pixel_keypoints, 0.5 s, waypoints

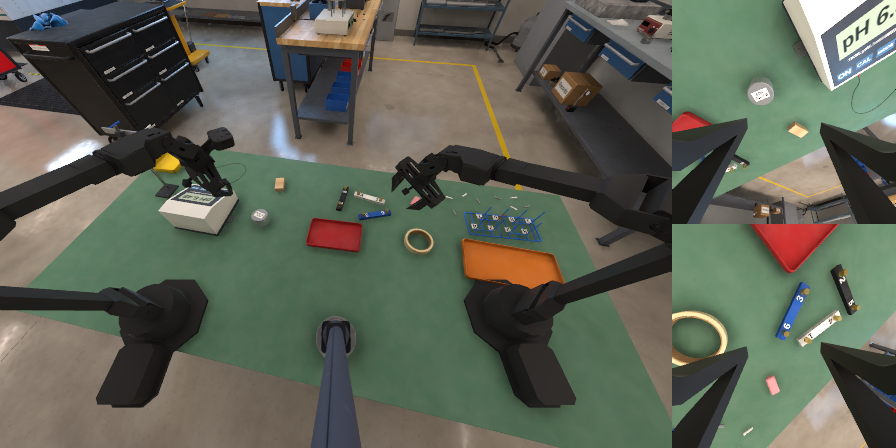R 202 -81 682, -22 33 92, -62 -78 13, 66. L -321 -113 645, 16 28 95, -64 -70 32, 66. Head 0 55. Camera 1508, 0 -57 -82

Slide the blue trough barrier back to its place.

R588428500573473501557445499 L331434470359450473374476483
